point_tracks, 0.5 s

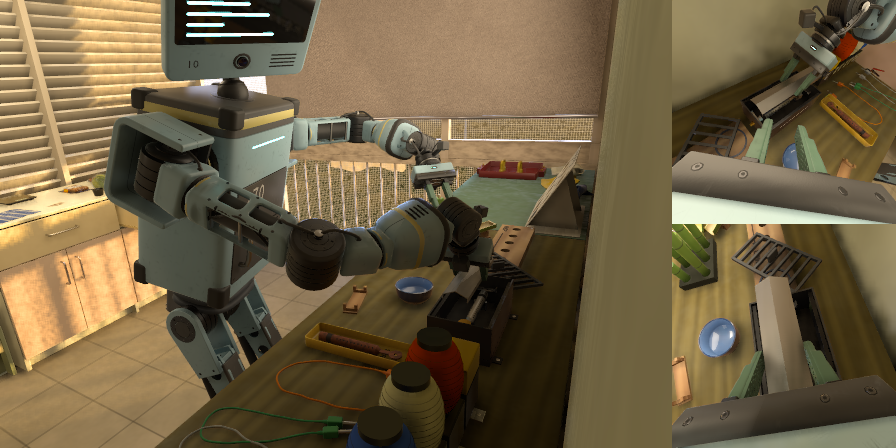R 314 113 1028, 34 59 73, 86 12 -50, 54. L 287 -53 1173, 18 84 -51, -98 12 -14, 32. Base. Camera 609, -6 -95 -32
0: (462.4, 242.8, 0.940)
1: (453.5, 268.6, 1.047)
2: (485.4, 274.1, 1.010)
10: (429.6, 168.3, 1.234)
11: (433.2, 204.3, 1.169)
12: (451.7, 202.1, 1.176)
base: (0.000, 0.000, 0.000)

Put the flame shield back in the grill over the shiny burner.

0: (463.4, 249.5, 0.944)
1: (456.6, 275.0, 1.048)
2: (484.2, 279.8, 1.016)
10: (429.5, 168.2, 1.234)
11: (433.1, 204.2, 1.169)
12: (451.6, 201.9, 1.176)
